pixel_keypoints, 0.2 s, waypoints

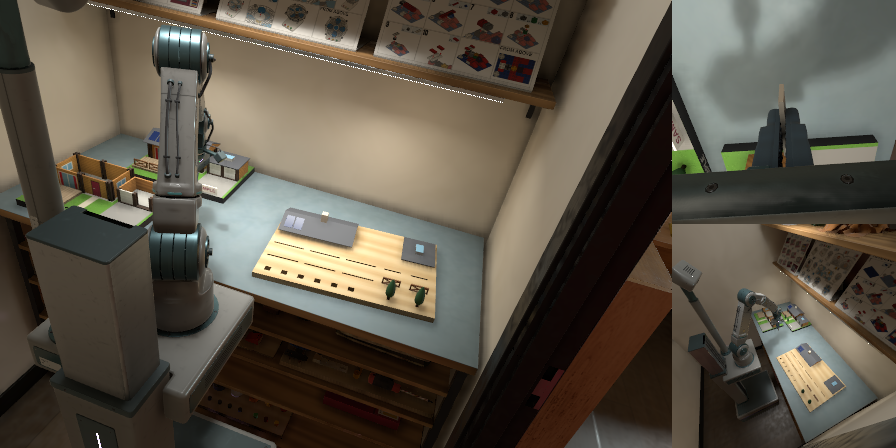R -424 -100 1346, -21 80 56, -27 51 -82, 3. Base. Camera 854, 15 -82 -55

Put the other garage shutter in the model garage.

R339387503340440500337442505 B500500500
